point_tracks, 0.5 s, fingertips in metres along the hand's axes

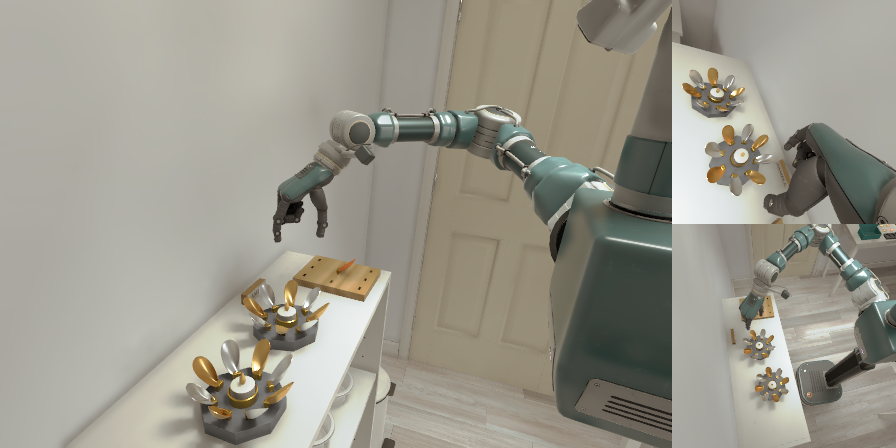R -71 19 788, -5 93 36, -92 9 -37, 48, tips 15 4 124, 15 90 126, 6 44 75, -10 40 66, -22 39 60. Camera 490, 6 -93 -36
0: (299.7, 172.2, 0.745)
1: (314.7, 230.9, 0.800)
2: (281.3, 234.3, 0.775)
3 thumb: (0.015, 0.004, 0.124)
4 index: (0.015, 0.090, 0.126)
5 middle: (0.006, 0.044, 0.075)
6 ring: (-0.010, 0.040, 0.066)
7 little: (-0.022, 0.039, 0.060)

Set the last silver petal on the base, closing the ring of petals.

done
